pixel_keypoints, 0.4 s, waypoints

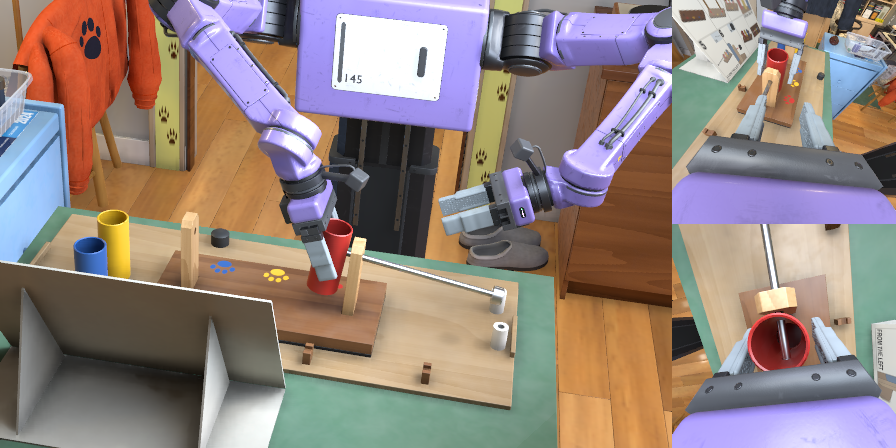R -8 52 1720, 29 84 45, -18 51 -84, 74. L 174 -14 1706, -95 27 16, 0 -52 85, 48. Base. Camera 1066, 7 -85 -52

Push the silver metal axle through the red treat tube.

R471449500 L771592486691580492691620490 B500500500
